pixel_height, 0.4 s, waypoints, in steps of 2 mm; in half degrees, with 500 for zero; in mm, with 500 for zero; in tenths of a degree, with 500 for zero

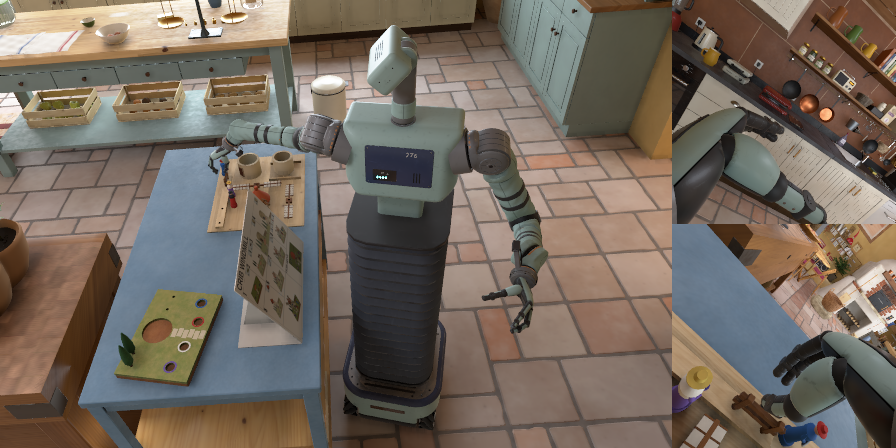R -529 1202 1612, -6 100 -1, -100 -6 -4, 22, tips 13 22 104, 18 56 105, 3 56 105. L 321 990 728, -88 9 -46, -46 3 89, 81, tips 13 10 103, 18 -89 104, 3 -89 105. Base. Camera 2134, -4 68 73, 100 6 0

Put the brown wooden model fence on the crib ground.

R222169463501501499499t500500500i500500500m500500500 L499311572 B500500500
